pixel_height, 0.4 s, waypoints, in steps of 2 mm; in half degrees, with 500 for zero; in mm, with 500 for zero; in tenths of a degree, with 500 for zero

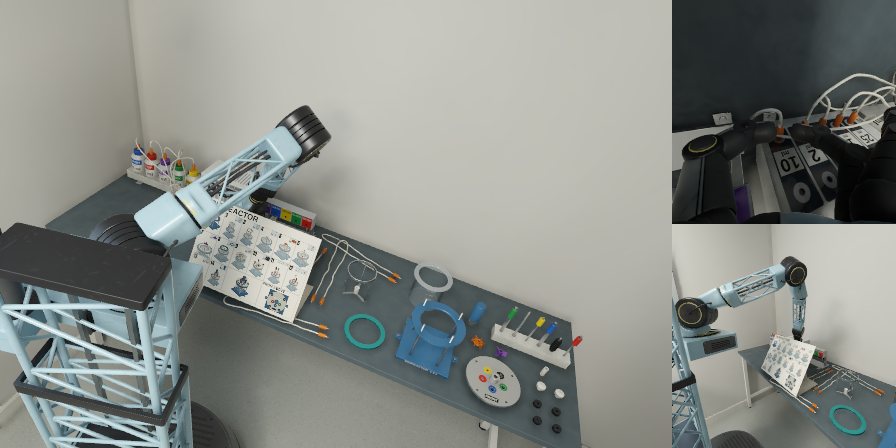R -177 1153 1395, -29 89 35, -90 -38 22, 16, tips 0 -21 157, 30 125 156, 0 18 160, -30 125 157. Base. Camera 2015, 11 62 78, 98 -17 0

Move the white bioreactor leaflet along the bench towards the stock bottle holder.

R244192508486526492499t500502500i500499500m500501500r500500501 B500500500
